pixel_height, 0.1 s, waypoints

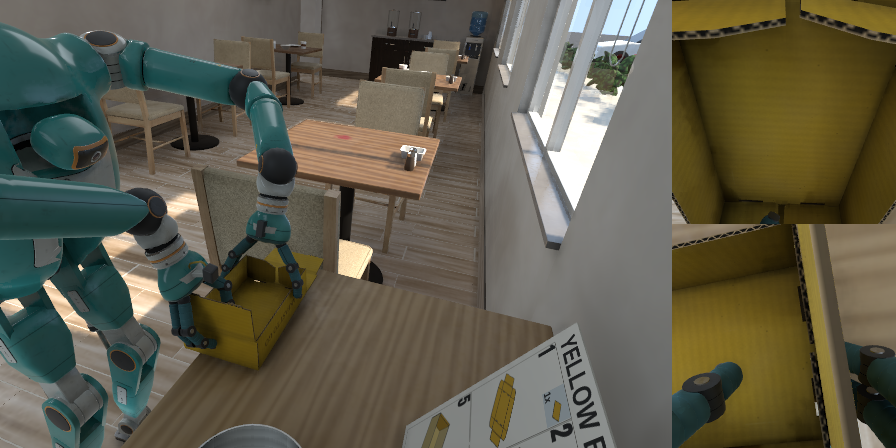R -176 500 516, 42 91 -5, -38 13 -91, 50, tips 0 -34 146, 12 33 146, -12 34 147. L -121 498 640, -11 94 -32, 95 1 -32, 126, tips 0 80 142, 12 -79 143, -12 -77 144. Base. Camera 553, 3 48 87, 100 -6 0

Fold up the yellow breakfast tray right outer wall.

R216325048492489502500t500500499i500500500m500499499 L260282054500500499499t500485506i500512505m500513505 B500500500
